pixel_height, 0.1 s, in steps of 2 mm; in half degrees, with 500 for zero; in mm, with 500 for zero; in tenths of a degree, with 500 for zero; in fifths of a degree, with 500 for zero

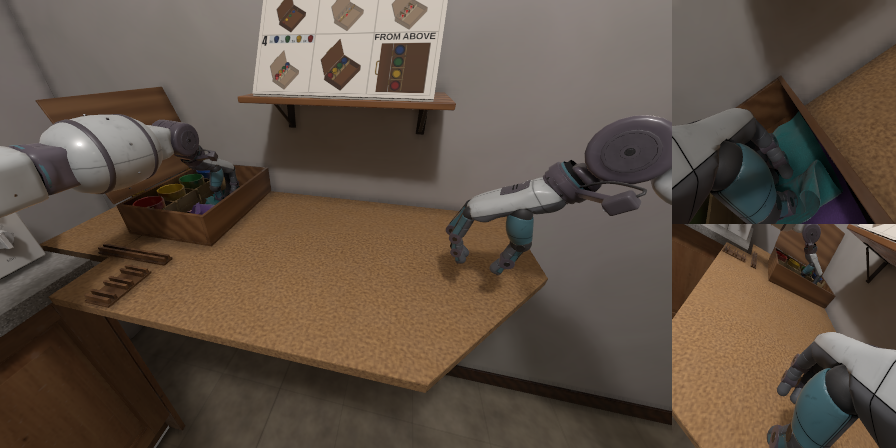R 269 318 393, 0 100 0, -80 0 60, 40, tips 21 28 153, 30 88 155, 6 88 154. L -362 390 800, -1 100 1, -24 0 -97, 17, tips 22 -41 152, 30 -76 154, 6 -80 153. Base. Head 10 32. Camera 1325, 0 52 85, 100 0 0

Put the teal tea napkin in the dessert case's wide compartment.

R478258503t500500500i500500500m500500500 L226197467500500500502t499502501i500499500m500500500 B500500500 E499500
